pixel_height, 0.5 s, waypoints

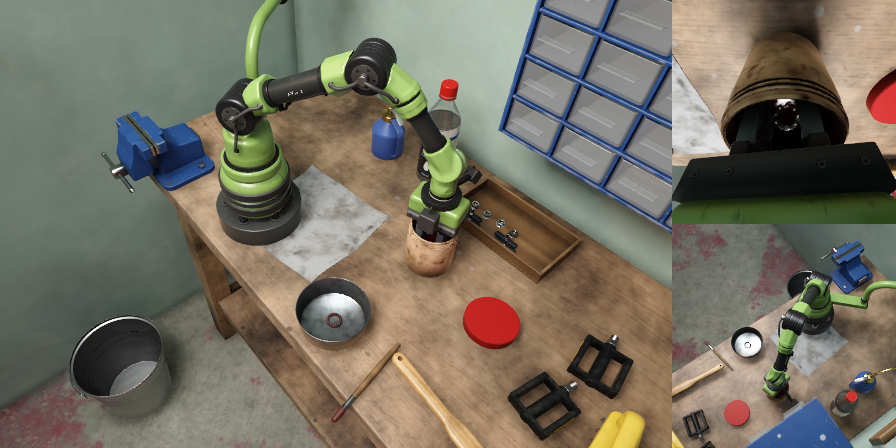R 183 720 616, 0 100 0, 82 0 -57, 28. Camera 795, 0 74 67, 100 0 0

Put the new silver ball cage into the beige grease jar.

R431235075500500500515
